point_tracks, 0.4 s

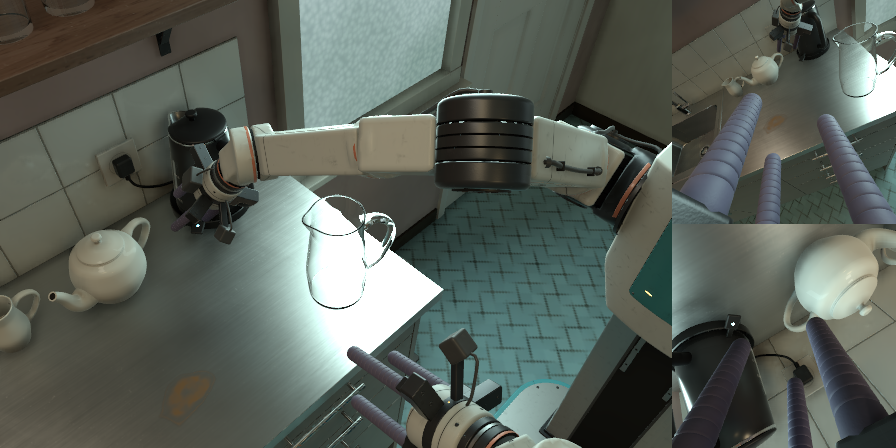R -272 -22 1098, -60 35 72, -36 68 -64, 60. L 41 171 687, -59 -26 76, 80 -28 52, 60. Camera 963, 0 -68 -73
0: (216.4, 184.9, 1.012)
1: (197.6, 196.7, 1.123)
2: (174.8, 226.0, 1.072)
10: (447.1, 426.0, 0.596)
11: (396.5, 357.7, 0.708)
12: (342.6, 386.5, 0.666)

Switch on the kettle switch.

done
